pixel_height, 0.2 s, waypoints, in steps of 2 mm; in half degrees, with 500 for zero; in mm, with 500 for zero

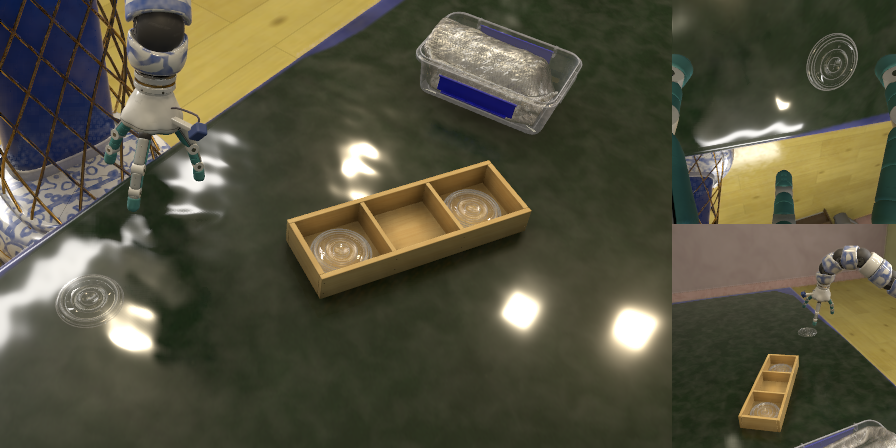R -219 956 967, -10 96 -27, -90 -20 -38, 142, tips 0 -82 147, 71 41 147, -71 41 147. Camera 1951, 6 73 68, 100 -8 0

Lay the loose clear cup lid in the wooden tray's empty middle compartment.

R148183490
